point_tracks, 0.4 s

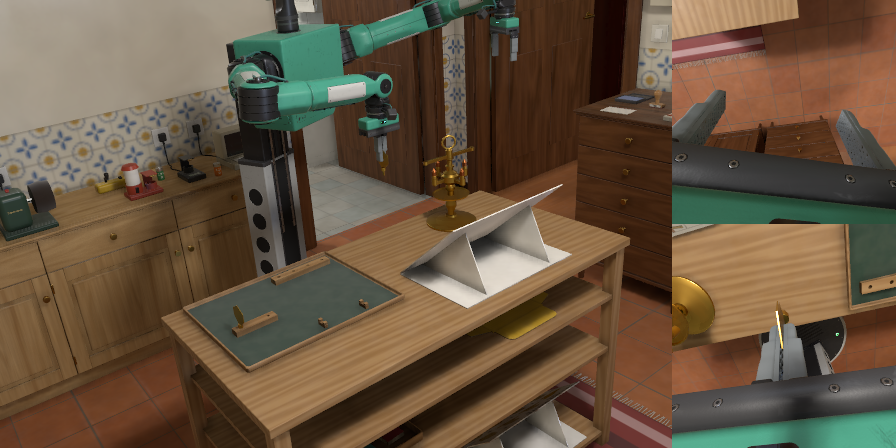R 131 -195 1907, 10 91 40, -84 29 -45, 1. L 562 -566 2206, 10 91 40, -28 -36 89, 110. Base. Camera 902, -10 -91 -40
0: (377.2, 115.1, 1.860)
1: (383.4, 154.8, 1.912)
2: (377.4, 156.5, 1.902)
10: (503.2, 16.5, 2.157)
11: (493.5, 51.1, 2.263)
12: (513.2, 56.4, 2.148)
base: (0.000, 0.000, 0.000)

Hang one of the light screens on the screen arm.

0: (404.8, 100.6, 1.932)
1: (409.9, 139.2, 1.984)
2: (404.5, 140.7, 1.975)
10: (503.3, 16.5, 2.158)
11: (493.6, 51.1, 2.264)
12: (513.2, 56.4, 2.148)
